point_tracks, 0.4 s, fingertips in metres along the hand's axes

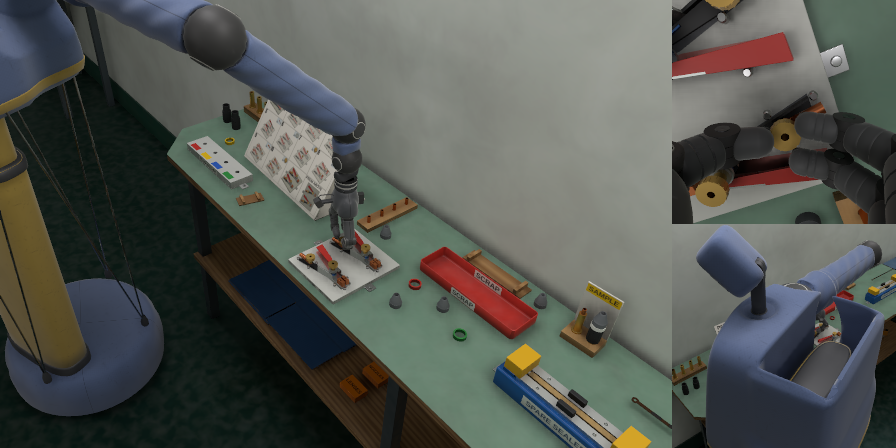R 21 44 1740, -3 79 62, -22 -61 76, 13, tips 0 -19 159, 15 17 160, -15 15 159. Base. Camera 1163, 2 -78 -63
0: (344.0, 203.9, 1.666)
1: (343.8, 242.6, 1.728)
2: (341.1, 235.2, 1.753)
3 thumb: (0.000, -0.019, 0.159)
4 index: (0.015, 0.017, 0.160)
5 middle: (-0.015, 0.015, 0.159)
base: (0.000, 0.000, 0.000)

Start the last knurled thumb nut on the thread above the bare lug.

0: (343.8, 205.0, 1.668)
1: (339.8, 241.6, 1.735)
2: (343.7, 237.9, 1.748)
3 thumb: (0.000, -0.014, 0.157)
4 index: (0.015, 0.011, 0.157)
5 middle: (-0.015, 0.011, 0.157)
